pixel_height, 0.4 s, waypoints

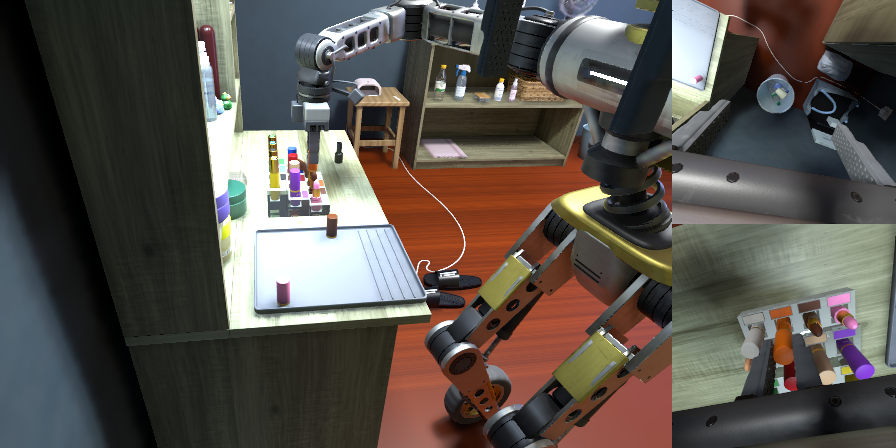R -31 377 870, 0 100 0, 15 0 -99, 19. L 138 62 277, 0 100 0, 33 0 -95, 110. Base. Camera 469, 3 53 85, 100 -5 0

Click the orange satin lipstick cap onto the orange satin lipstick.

R311168060500500500490 L553079407 B499500500
